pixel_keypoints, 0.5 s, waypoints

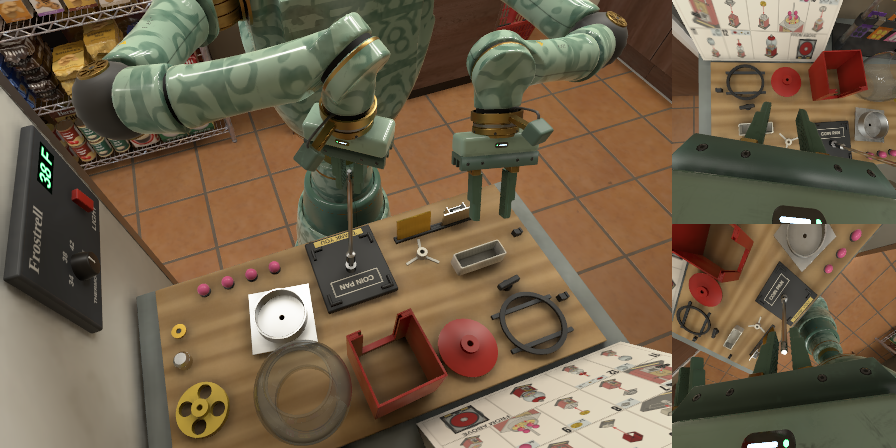R 21 -63 617, 4 54 84, -94 -27 23, 17. L 238 -21 637, 8 93 37, -100 9 -2, 36. Base. Camera 792, -4 -55 -84

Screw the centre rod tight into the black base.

R511347501524429515502443488 L657362501634481501669476501 B500500500
